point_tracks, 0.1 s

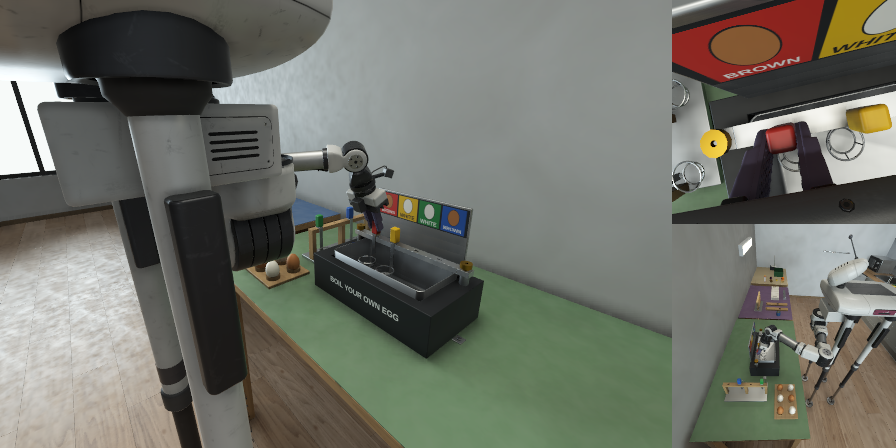R 116 3 915, 31 78 54, 64 25 -73, 21. Base. Camera 1275, -1 -94 -33
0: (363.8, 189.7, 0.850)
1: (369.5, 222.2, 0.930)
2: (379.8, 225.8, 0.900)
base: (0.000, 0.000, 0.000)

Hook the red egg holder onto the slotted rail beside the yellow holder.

0: (363.7, 191.5, 0.852)
1: (370.4, 224.1, 0.929)
2: (378.7, 227.1, 0.905)
